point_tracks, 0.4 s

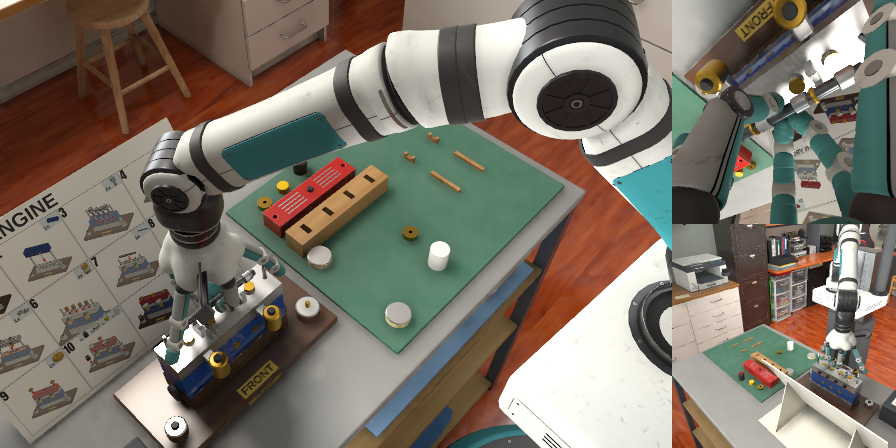R -168 101 906, 0 62 78, -72 -54 43, 7, tips 0 -13 147, 95 -31 143, 7 8 147, -6 8 147, -93 -30 144. Base. Camera 951, 1 -63 -78
0: (198.9, 244.3, 0.812)
1: (219.1, 302.2, 0.900)
2: (206.7, 290.7, 0.911)
3: (0.000, -0.013, 0.147)
4: (0.095, -0.031, 0.143)
5: (0.007, 0.008, 0.147)
6: (-0.006, 0.008, 0.147)
7: (-0.093, -0.030, 0.144)
base: (0.000, 0.000, 0.000)

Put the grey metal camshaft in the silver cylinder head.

0: (200.1, 245.2, 0.814)
1: (218.2, 301.6, 0.904)
2: (208.9, 293.0, 0.913)
3: (0.000, -0.007, 0.143)
4: (0.100, -0.032, 0.139)
5: (0.002, 0.003, 0.143)
6: (-0.002, 0.002, 0.143)
7: (-0.092, -0.030, 0.144)
